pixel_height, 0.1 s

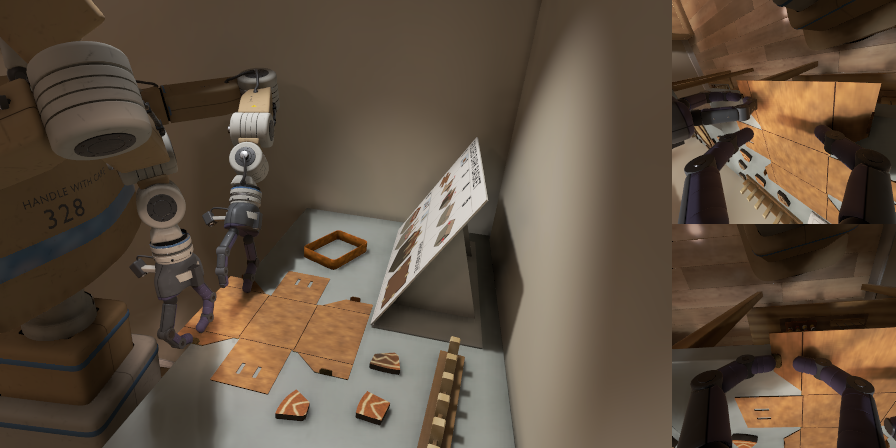R -205 492 601, 16 98 -7, 35 0 94, 17, tips 0 -17 131, 0 17 132. L -159 453 711, -2 78 -62, 30 60 74, 70, tips 0 43 144, 0 -43 145. Base. Camera 495, 2 41 91, 100 -6 0

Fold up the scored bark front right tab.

R196336000511500496504t500502499i500506503 L234284037499500501505t500505501i500500500 B500500500
